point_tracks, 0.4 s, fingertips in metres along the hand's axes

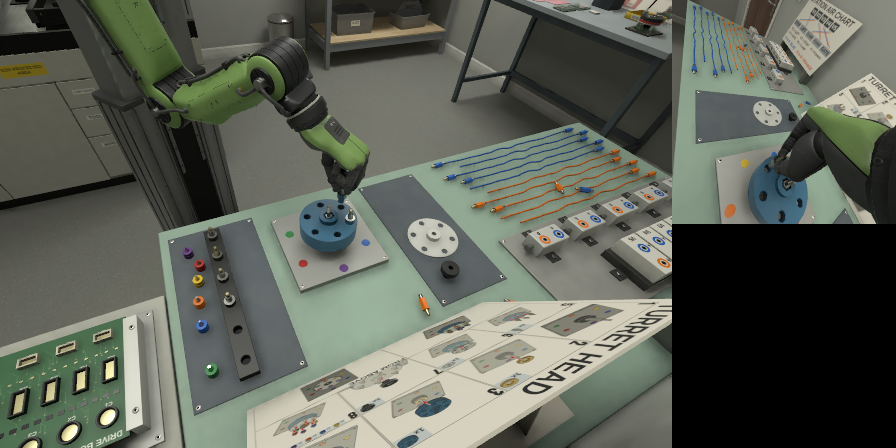R 12 -66 593, -5 67 74, 94 29 -19, 0, tips 15 37 124, 17 56 125, 7 45 62, -10 42 56. Base. Camera 1365, 5 -67 -74
0: (347.1, 127.4, 0.504)
1: (336.6, 184.8, 0.595)
2: (347.0, 187.7, 0.591)
3 thumb: (0.015, 0.037, 0.124)
4 index: (0.017, 0.056, 0.125)
5 middle: (0.007, 0.045, 0.062)
6 ring: (-0.010, 0.042, 0.056)
base: (0.000, 0.000, 0.000)

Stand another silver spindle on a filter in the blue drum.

0: (346.9, 130.2, 0.508)
1: (336.8, 186.6, 0.599)
2: (347.2, 189.6, 0.595)
3 thumb: (0.016, 0.047, 0.121)
4 index: (0.017, 0.047, 0.122)
